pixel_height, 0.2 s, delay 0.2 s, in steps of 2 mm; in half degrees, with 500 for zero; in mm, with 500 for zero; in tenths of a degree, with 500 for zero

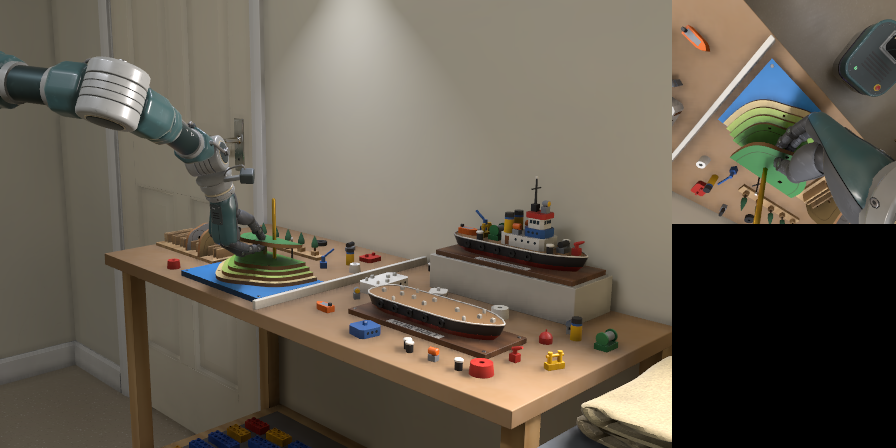R -159 392 1626, 57 50 65, -33 87 -37, 3, tips 15 36 124, 23 54 126, 5 54 126, -10 43 56, -22 42 51. Base. Camera 1279, 0 21 98, 100 0 0

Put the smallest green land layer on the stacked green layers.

R258249435490501509497t502517494i498491496m500487493r500500500l500500500 B500500500
